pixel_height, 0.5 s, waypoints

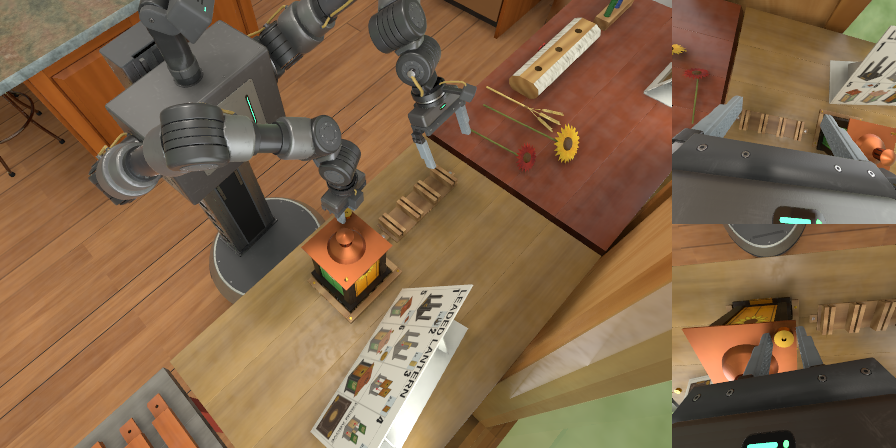R -53 946 529, 0 100 0, 60 0 80, 34. L 180 798 603, 35 88 -31, -71 3 -71, 110. Base. Camera 1142, -7 88 46, 100 8 0

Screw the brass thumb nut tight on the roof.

R346211197500500500466 L447145345 B500500500
